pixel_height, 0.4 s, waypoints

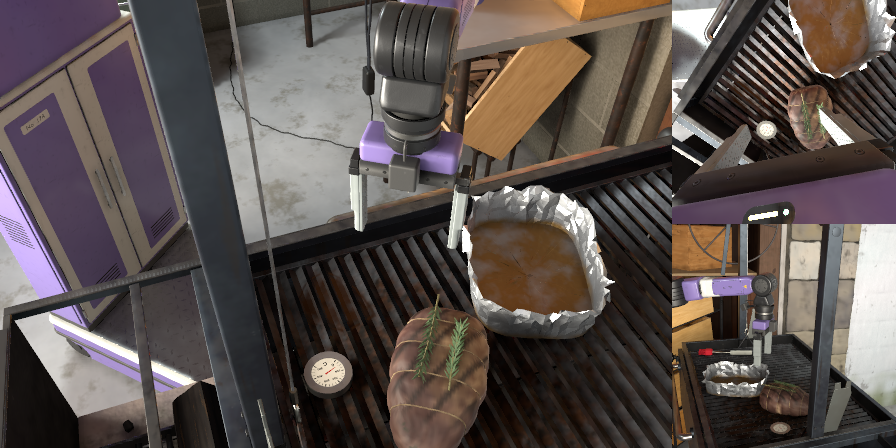R 68 586 581, 0 100 0, 96 0 -30, 110. Camera 827, -3 70 71, 100 4 0

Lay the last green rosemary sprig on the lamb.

done
